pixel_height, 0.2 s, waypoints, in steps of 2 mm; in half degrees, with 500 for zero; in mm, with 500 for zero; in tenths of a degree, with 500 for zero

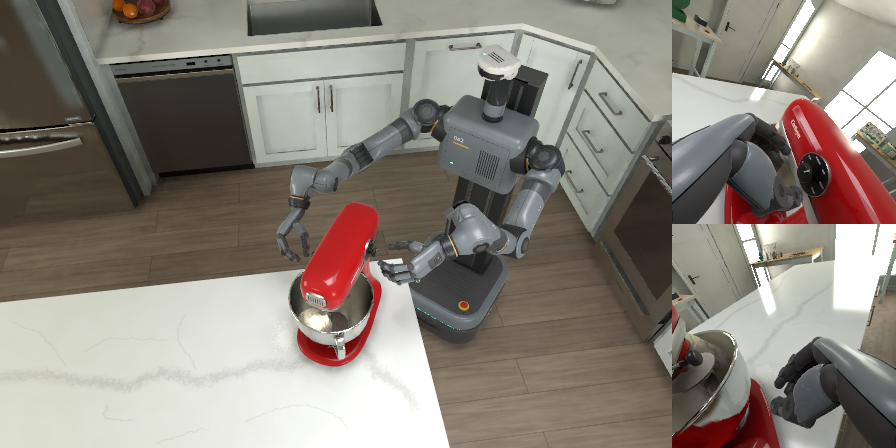R -128 1175 891, 41 68 -61, -90 17 -41, 11, tips 17 33 124, 25 61 125, 6 61 125, -14 61 121. L 112 1052 787, -83 35 43, 42 -11 90, 43, tips 17 -17 123, 26 -76 125, 6 -76 124, -15 -76 121. Base. Camera 2255, -2 76 65, 100 2 0

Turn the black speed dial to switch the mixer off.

R300254540500500500501t500500500i500500500m500500500r500501500 L387255601483500508499t500500500i500500500m500500500r500500500 B500500500
